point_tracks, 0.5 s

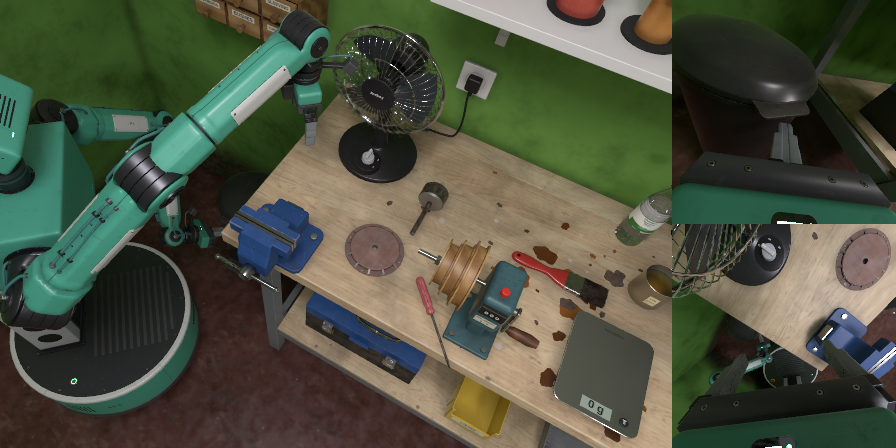R -71 -226 1046, -7 54 84, 26 82 -51, 110. L -398 25 1778, 78 -8 62, 53 61 -60, 0. Camera 1859, 7 -54 -84
0: (303.1, 74.2, 0.945)
1: (295.6, 97.7, 1.079)
2: (309.4, 140.6, 1.013)
10: (195.1, 232.9, 1.704)
11: (227.7, 231.6, 1.772)
12: (225.5, 228.3, 1.784)

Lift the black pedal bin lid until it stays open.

0: (303.0, 74.2, 0.945)
1: (295.5, 97.6, 1.079)
2: (309.3, 140.6, 1.013)
10: (193.8, 225.9, 1.665)
11: (226.9, 224.2, 1.734)
12: (224.6, 220.7, 1.746)
